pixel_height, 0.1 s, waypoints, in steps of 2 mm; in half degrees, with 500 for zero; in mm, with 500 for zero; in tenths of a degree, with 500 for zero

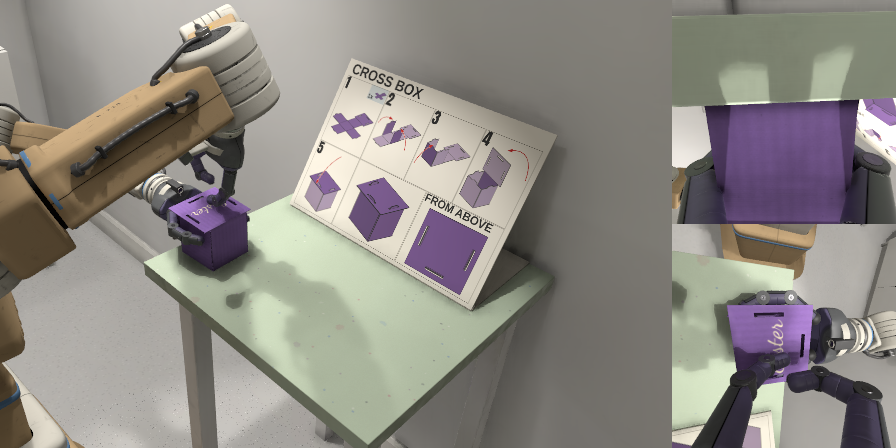R -171 555 897, -20 96 18, -72 -27 64, 0, tips 0 -1 146, 0 11 108. L -156 598 868, 75 0 -66, 66 1 75, 78, tips 0 49 146, 0 -46 147. Base. Camera 1454, 4 55 83, 100 -7 0

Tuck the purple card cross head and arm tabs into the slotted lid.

R209194451499500499510t500486506i500501500 L219227428500500500485t500497500i500504500 B500501500
